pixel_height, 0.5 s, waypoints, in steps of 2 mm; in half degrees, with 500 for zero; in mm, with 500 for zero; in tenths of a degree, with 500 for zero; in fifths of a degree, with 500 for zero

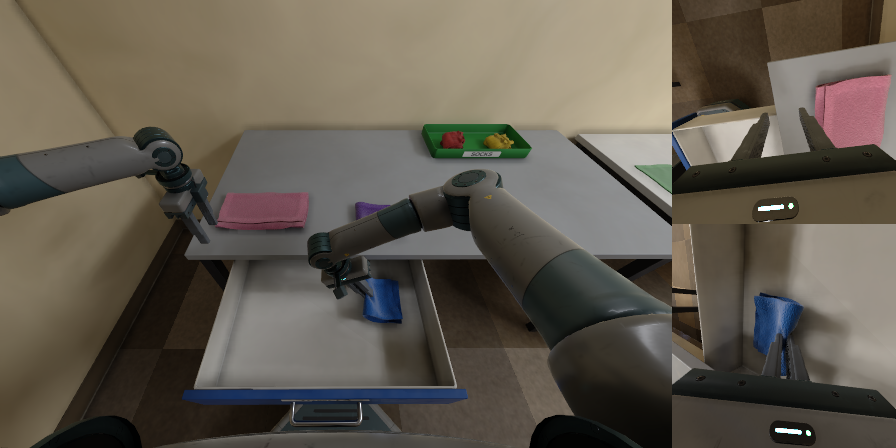R 97 706 333, 50 87 0, -87 50 0, 8. L -361 532 439, 0 100 0, 0 0 100, 56. Base. Head 0 49. Camera 1424, 0 75 66, 100 0 0

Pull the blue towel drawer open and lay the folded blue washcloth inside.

R361295346500500512496 L207229446 B500500500
